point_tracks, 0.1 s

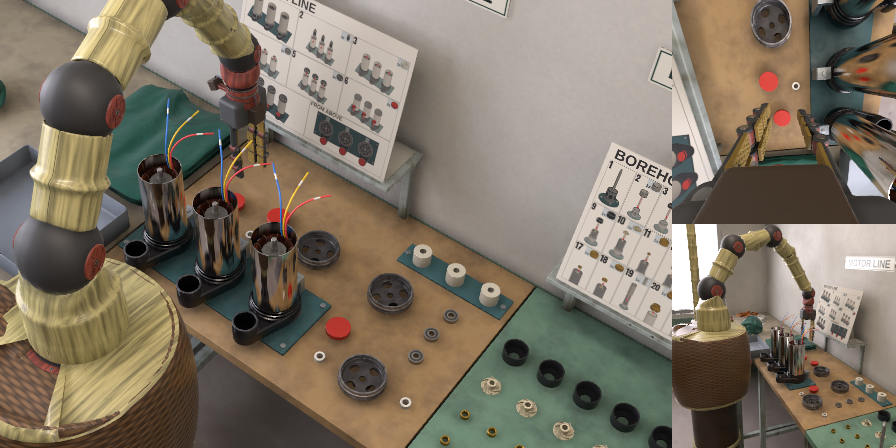R -186 -131 2042, 0 73 68, -64 53 -56, 44. Base. Camera 1594, 4 -68 -73
0: (243.3, 115.7, 1.960)
1: (257.4, 154.1, 2.060)
2: (236.8, 168.8, 2.025)
base: (0.000, 0.000, 0.000)

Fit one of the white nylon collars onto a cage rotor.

0: (244.5, 128.2, 1.969)
1: (259.7, 166.6, 2.067)
2: (236.9, 180.0, 2.035)
